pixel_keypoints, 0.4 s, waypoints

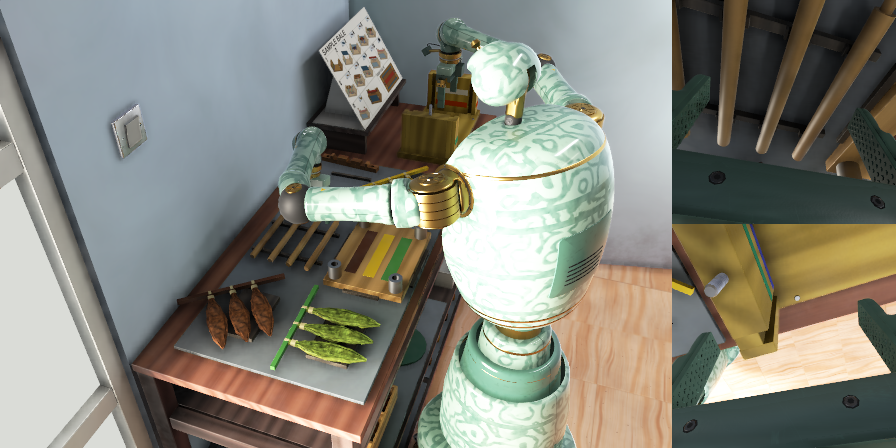R 356 -409 2067, 4 79 61, 45 -56 70, 110. L -78 -24 1802, -4 92 40, 94 17 -29, 110. Base. Camera 1156, -5 -79 -60

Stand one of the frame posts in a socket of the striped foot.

R612255500 L473431506494497504452486507 B500500500
